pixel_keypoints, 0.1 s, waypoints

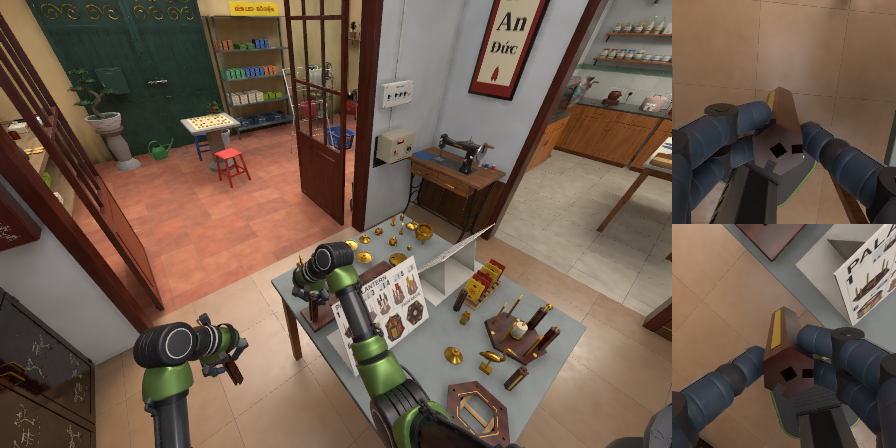R -73 229 802, 1 67 74, 100 4 -5, 18, tips 0 -17 145, 12 16 146, -12 20 146. L -275 348 668, -10 69 72, 80 -37 47, 17, tips 0 16 146, 12 -16 146, -12 -20 146. Base. Head -6 38. Camera 1841, 0 -79 -61

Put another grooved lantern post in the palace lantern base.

R472578502471609501479609502t500512496i500492497m500488496 L382675504396696498388704509t500492498i500502499m500511497 B456490500
